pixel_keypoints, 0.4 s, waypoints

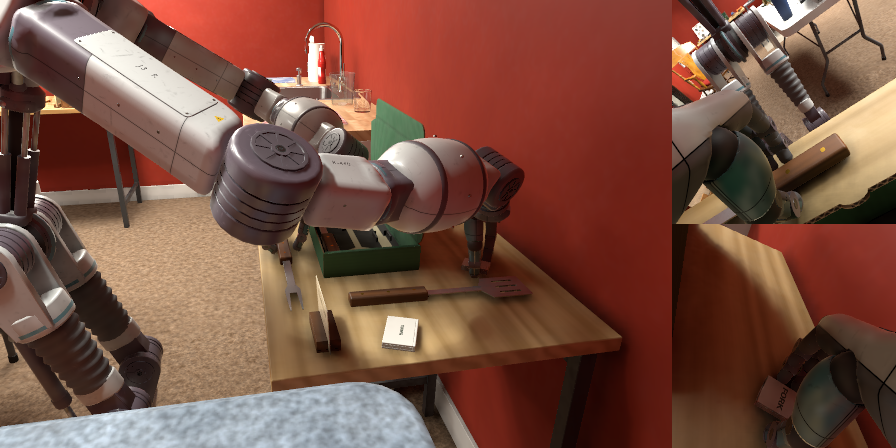R 300 78 1064, 1 92 38, 40 -36 84, 48, tips 21 20 153, 30 89 154, 6 89 154. L -120 43 1146, -8 92 38, 99 2 17, 35, tips 22 -27 153, 30 -83 154, 6 -82 154. Base. Camera 502, -1 -92 -38

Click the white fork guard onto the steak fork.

R645479502638564511641550494t501507500i500493500m500492500 L450455501454529499440528503t500493500i500506500m500507500 B500500500
